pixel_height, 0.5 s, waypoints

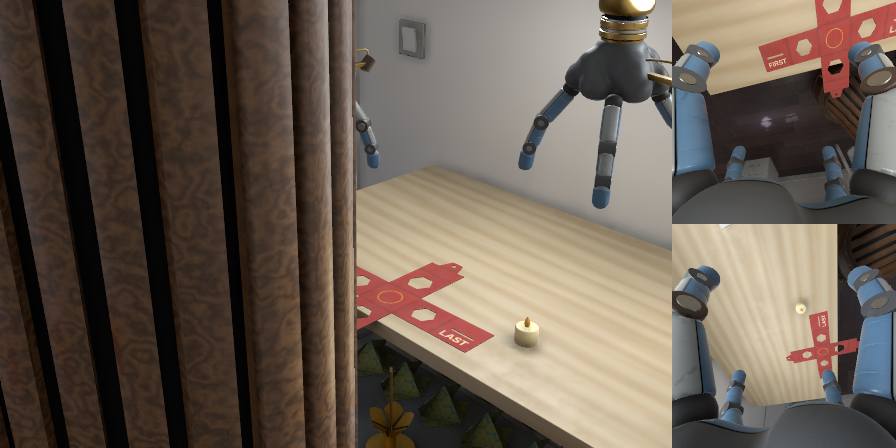R 372 419 1085, 0 100 0, -94 0 33, 195, tips 0 -110 179, 109 0 179, 0 109 179, -109 0 179. L -50 483 1343, 0 100 0, 94 0 -33, 195, tips 0 110 179, 110 0 179, 0 -110 179, -110 0 179. Base. Camera 725, -1 42 91, 100 2 0

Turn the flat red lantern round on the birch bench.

R604166306 L311152242 B555642378
